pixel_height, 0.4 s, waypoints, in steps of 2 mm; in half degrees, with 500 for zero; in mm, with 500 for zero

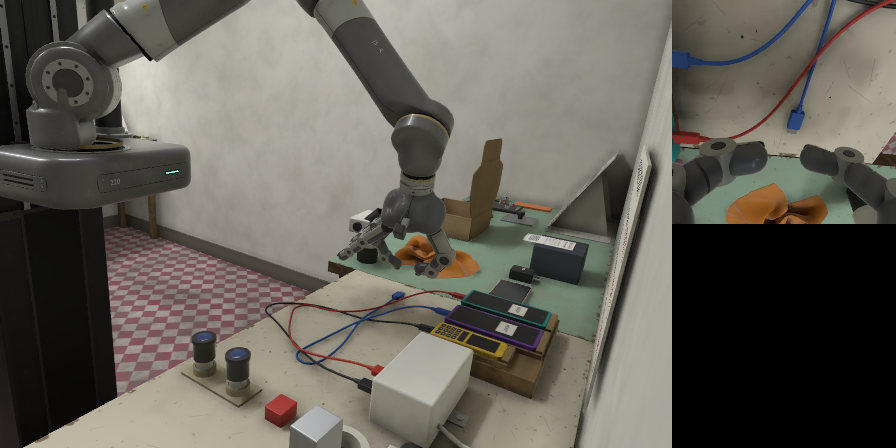R 161 312 803, 6 96 26, -90 -6 44, 25, tips 0 -25 158, 30 125 156, 0 23 161, -30 124 157. Camera 1146, 2 28 96, 100 -7 0

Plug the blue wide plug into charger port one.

R399272408499461502501t500500500i500500500m500500500r500500500
